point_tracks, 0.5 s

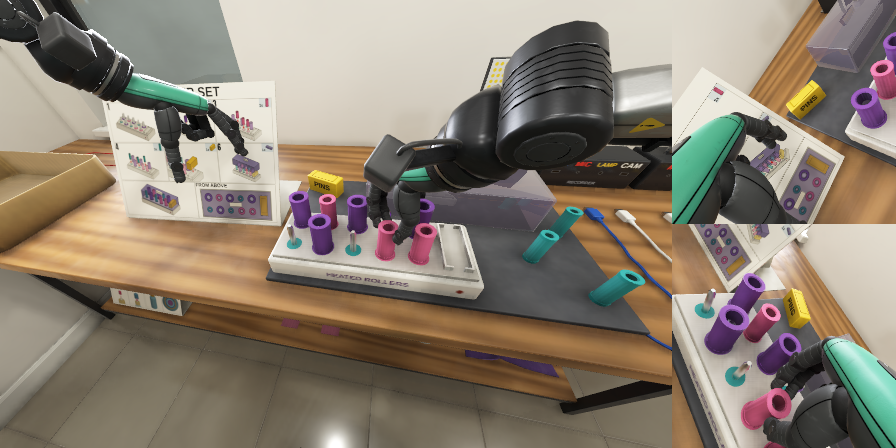R 80 3 339, 3 71 70, -41 -63 66, 25, tips 15 24 125, 24 65 126, 6 64 125, -10 43 56, -22 42 51. L -213 -109 384, 7 71 70, -65 56 -51, 96, tips 15 9 124, 24 -103 125, 6 -102 125, -10 -40 66, -21 -39 60. Base. Camera 358, -6 -72 -69
0: (402.5, 150.5, 0.255)
1: (397.0, 235.1, 0.324)
2: (380.2, 216.1, 0.354)
3: (0.015, 0.024, 0.125)
4: (0.024, 0.065, 0.126)
5: (0.006, 0.064, 0.125)
6: (-0.010, 0.043, 0.056)
7: (-0.022, 0.042, 0.051)
10: (169.8, 77.7, 0.300)
11: (176.0, 174.6, 0.354)
12: (239.8, 146.4, 0.413)
13: (0.015, 0.009, 0.124)
14: (0.024, -0.103, 0.125)
15: (0.006, -0.102, 0.125)
16: (-0.010, -0.040, 0.066)
17: (-0.021, -0.039, 0.060)
base: (0.000, 0.000, 0.000)

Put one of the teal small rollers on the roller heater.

0: (407.6, 139.7, 0.245)
1: (403.4, 232.2, 0.310)
2: (381.1, 207.9, 0.348)
3: (0.014, 0.021, 0.125)
4: (0.024, 0.073, 0.126)
5: (0.006, 0.072, 0.125)
6: (-0.010, 0.041, 0.060)
7: (-0.021, 0.041, 0.054)
14: (0.024, -0.103, 0.126)
16: (-0.010, -0.041, 0.066)
17: (-0.022, -0.039, 0.060)
